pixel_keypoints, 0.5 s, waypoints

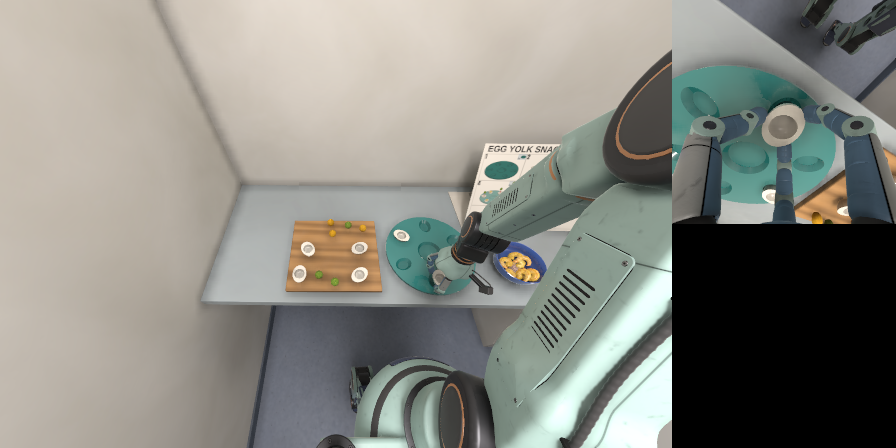R 312 162 673, 0 58 82, -100 3 -2, 42, tips 0 -28 146, 27 15 147, -25 15 146. Base. Head 0 54. Camera 642, 0 -58 -81

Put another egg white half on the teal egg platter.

R616557530610581526588582526t500498500i502501500m498501500 B500500500 E499500
